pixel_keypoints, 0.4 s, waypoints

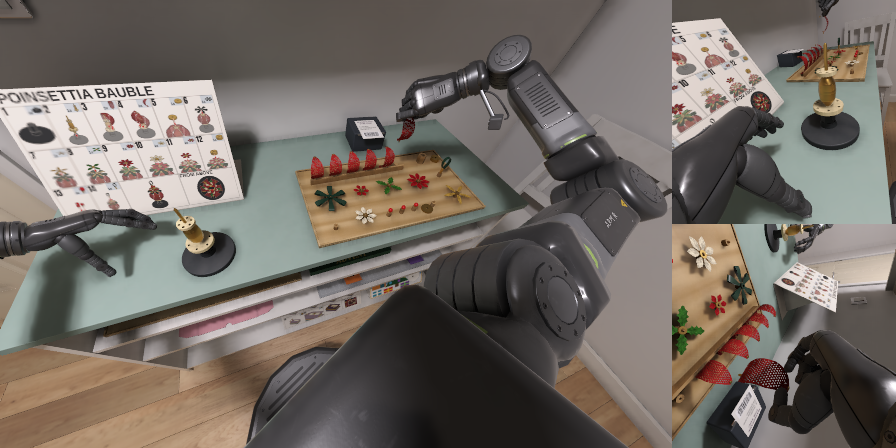R 189 -283 602, -30 -5 95, -92 27 -28, 12, tips 17 27 106, 18 65 108, 6 44 68, -10 41 61, -22 40 55. L -445 51 485, 48 53 70, -48 82 -30, 96, tips 15 12 123, 21 -106 124, 4 -106 125, -13 -107 122, -28 -104 102. Base. Head -43 49. Camera 1309, 7 -60 -80

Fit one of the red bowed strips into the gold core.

R582321301547359333539362330t500500499i500498499m500500500r500500500l501499500 L220488500 B500500500
